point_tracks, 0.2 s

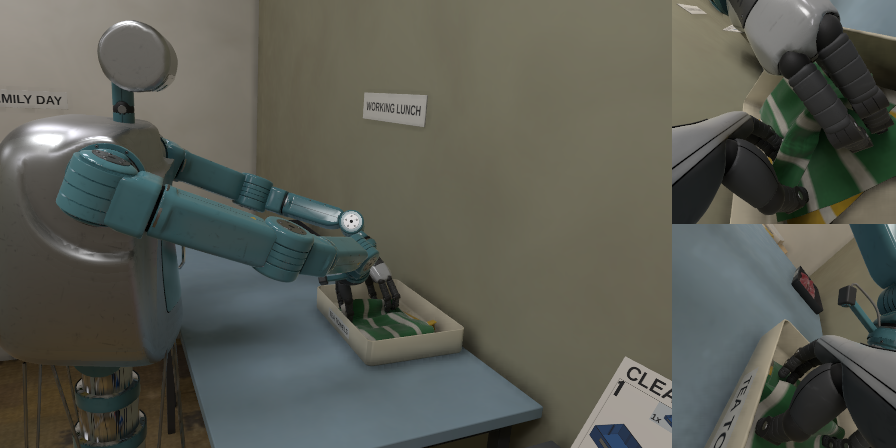R 26 215 1304, 5 94 34, -19 -33 92, 56, tips 16 10 124, 21 82 125, 4 82 125. L 119 206 1359, 17 93 32, -54 -18 82, 42, tips 15 -18 124, 21 -75 125, 4 -76 125. Base. Camera 551, 5 -97 -24
0: (343.1, 265.5, 1.262)
1: (348.8, 316.8, 1.268)
2: (342.3, 302.1, 1.339)
3: (0.016, 0.010, 0.124)
4: (0.021, 0.082, 0.125)
5: (0.004, 0.082, 0.125)
10: (374.1, 260.4, 1.321)
11: (373.8, 298.7, 1.385)
12: (388.3, 306.1, 1.333)
13: (0.015, -0.018, 0.124)
14: (0.021, -0.075, 0.125)
15: (0.004, -0.076, 0.125)
base: (0.000, 0.000, 0.000)

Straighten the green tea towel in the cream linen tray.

0: (342.7, 265.1, 1.265)
1: (348.3, 316.0, 1.272)
2: (342.0, 301.8, 1.340)
3: (0.016, 0.013, 0.124)
5: (0.004, 0.083, 0.125)
10: (374.2, 260.4, 1.321)
11: (373.8, 298.7, 1.385)
12: (388.3, 306.1, 1.333)
14: (0.021, -0.076, 0.125)
